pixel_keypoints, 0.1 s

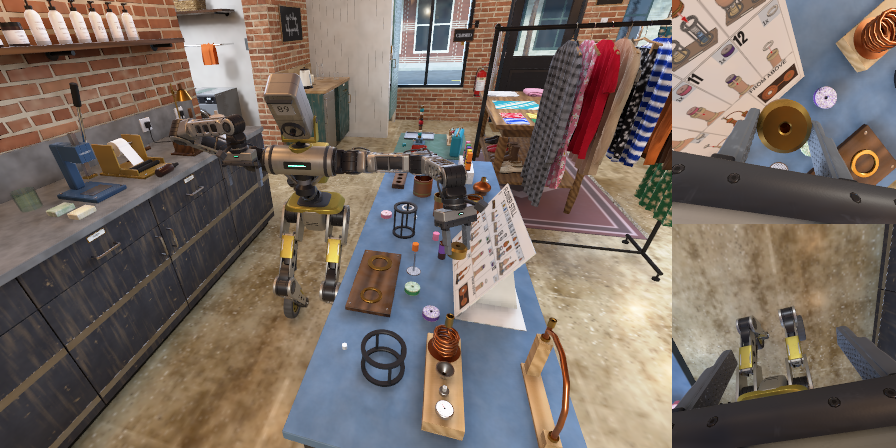R -333 -151 1191, 4 86 51, -98 -7 20, 110. L 353 69 947, 14 96 23, -94 21 -28, 53. Base. Camera 751, -4 -86 -51

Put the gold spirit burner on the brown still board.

R402389499425438499393436499 L617475499611538501628531498 B471500497
